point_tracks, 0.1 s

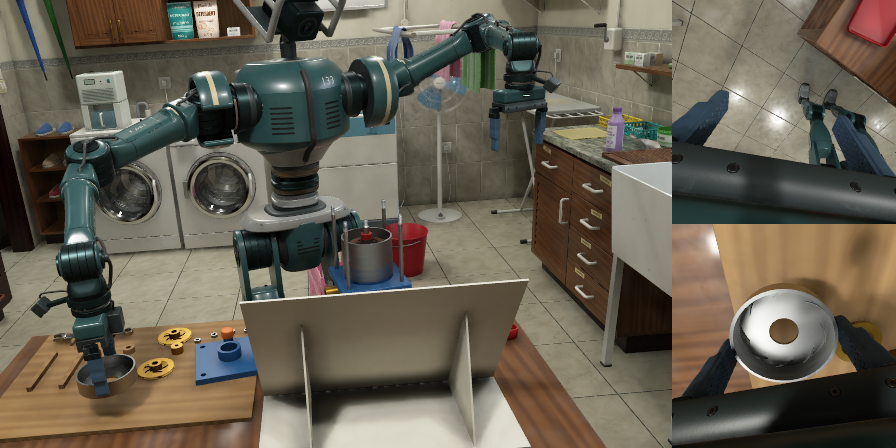R -403 258 1055, 7 94 33, -22 -31 93, 99. L 413 -187 1367, 6 94 33, -92 18 -35, 110. Base. Camera 1463, -6 -94 -33
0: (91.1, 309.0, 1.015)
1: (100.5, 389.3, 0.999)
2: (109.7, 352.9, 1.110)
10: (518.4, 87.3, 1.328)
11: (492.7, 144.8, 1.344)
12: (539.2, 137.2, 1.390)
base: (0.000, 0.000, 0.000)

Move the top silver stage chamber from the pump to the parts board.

0: (87.8, 327.5, 1.021)
1: (97.2, 405.8, 1.010)
2: (106.0, 371.2, 1.111)
10: (518.2, 87.2, 1.328)
11: (492.6, 144.7, 1.344)
12: (539.1, 137.1, 1.390)
